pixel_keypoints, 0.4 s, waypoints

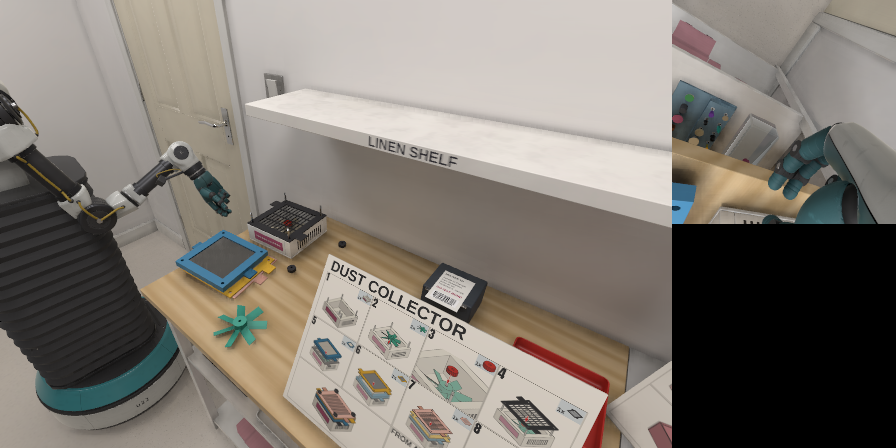R -368 -49 1114, 76 61 -21, -11 44 89, 20, tips 15 30 124, 24 64 125, 6 65 125, -10 40 66, -21 39 59. Base. Camera 647, -1 -83 -55

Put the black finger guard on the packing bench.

R367453510390481514391487506t500500500m500499500r500500500l500499499
